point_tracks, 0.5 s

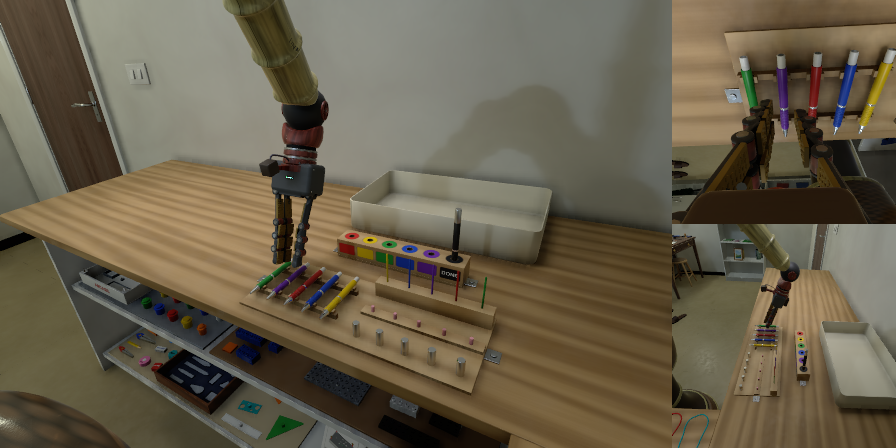R -90 60 731, -12 98 15, 85 18 -50, 24. Base. Camera 436, -7 -90 -44
0: (295.4, 192.9, 0.713)
1: (280.5, 251.4, 0.742)
2: (298.0, 256.3, 0.720)
base: (0.000, 0.000, 0.000)

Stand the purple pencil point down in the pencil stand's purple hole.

0: (297.3, 212.1, 0.729)
1: (282.7, 268.4, 0.759)
2: (299.9, 273.9, 0.737)
